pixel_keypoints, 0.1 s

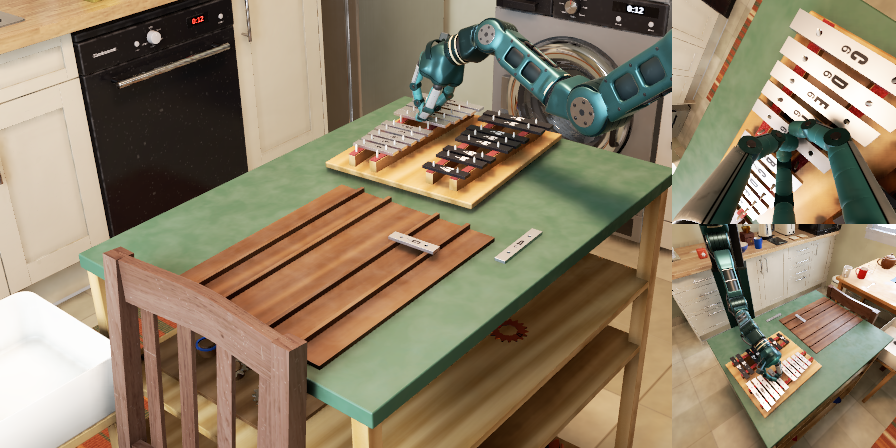R 174 -234 1923, -31 67 67, 77 59 -24, 11, tips 0 10 142, 13 8 152, -15 8 152. Base. Camera 802, -5 -87 -48

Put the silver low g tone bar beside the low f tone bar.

R606260500579324499587332501t500495503i478488485m522487485 B500500500
